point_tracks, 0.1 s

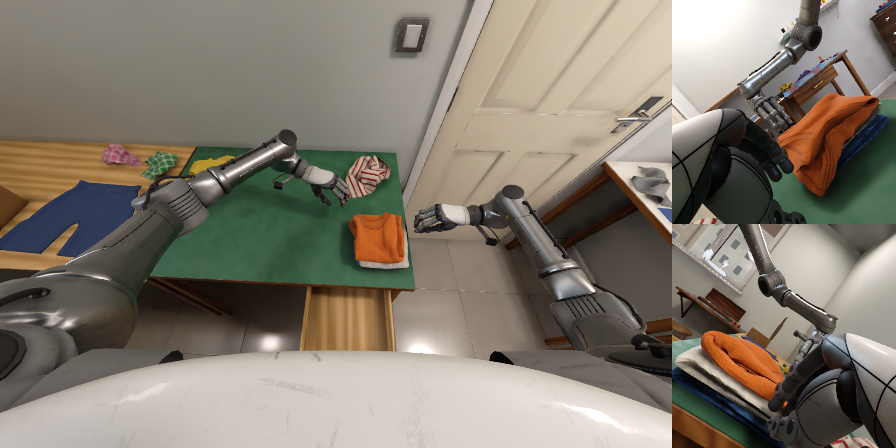R 285 17 758, -64 39 66, -76 -41 -50, 4, tips 17 41 134, 25 60 135, 6 61 135, -11 61 132. L -3 -75 784, 40 61 68, -86 1 51, 40, tips 14 -23 134, 24 -79 136, 7 -79 135, -11 -80 131. Base. Head 0 56. Camera 1498, 0 -55 -83
0: (454.5, 213.2, 0.678)
1: (421.2, 229.3, 0.764)
2: (417.2, 226.5, 0.752)
3: (0.017, 0.041, 0.134)
4: (0.025, 0.060, 0.135)
5: (0.006, 0.061, 0.135)
6: (-0.011, 0.061, 0.132)
10: (318.6, 175.7, 0.703)
11: (326.9, 202.0, 0.800)
12: (341.7, 201.0, 0.769)
13: (0.014, -0.023, 0.134)
14: (0.024, -0.079, 0.136)
15: (0.007, -0.079, 0.135)
16: (-0.011, -0.080, 0.131)
base: (0.000, 0.000, 0.000)
head: (0.002, 0.978)

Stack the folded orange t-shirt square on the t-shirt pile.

0: (455.2, 211.6, 0.672)
1: (422.3, 228.4, 0.759)
2: (417.5, 225.2, 0.746)
3: (0.017, 0.038, 0.134)
4: (0.025, 0.063, 0.135)
5: (0.006, 0.063, 0.135)
6: (-0.011, 0.063, 0.132)
10: (317.5, 176.1, 0.700)
11: (326.0, 202.3, 0.798)
12: (341.0, 201.0, 0.768)
14: (0.024, -0.079, 0.135)
